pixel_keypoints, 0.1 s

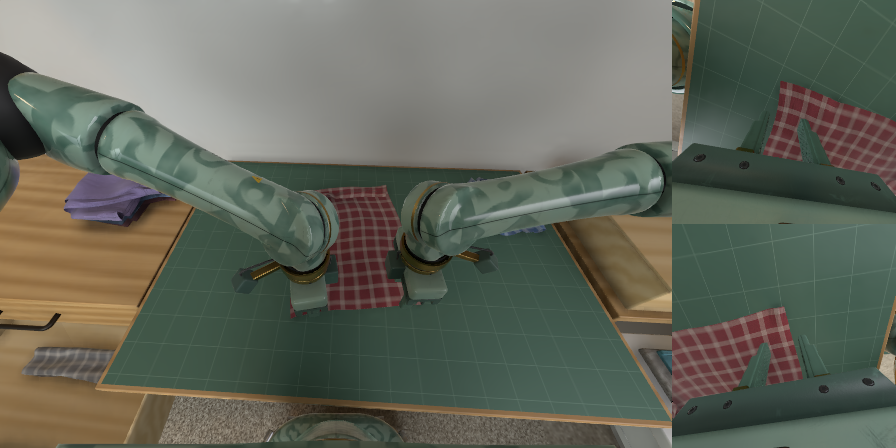R 123 120 456, 0 62 79, 4 79 -62, 40. L -43 132 450, 0 62 78, -16 -77 61, 40. Base. Head 0 52. Camera 1282, 0 -62 -78

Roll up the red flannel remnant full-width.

R580551537560578528566623531 L468566535473590526476637528 B500500500 E500500
